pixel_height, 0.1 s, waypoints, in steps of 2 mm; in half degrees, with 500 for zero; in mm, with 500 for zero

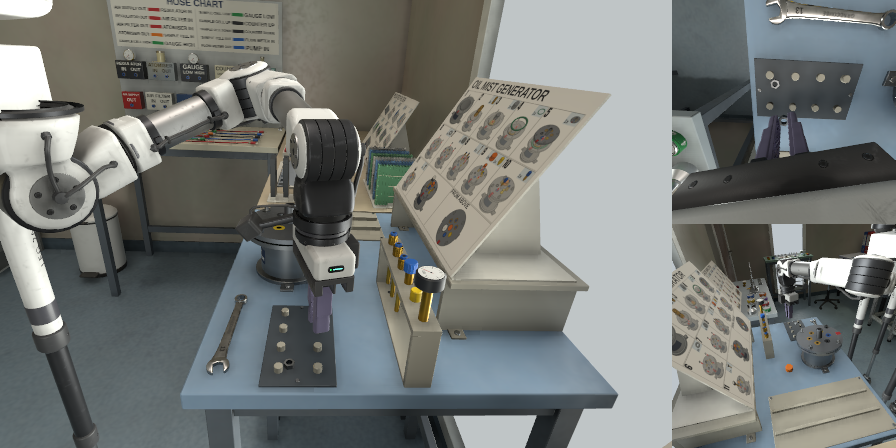R -7 315 409, 0 100 0, -32 0 95, 12. Camera 1237, 2 40 92, 100 -5 0

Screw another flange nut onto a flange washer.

R317237488500376500497
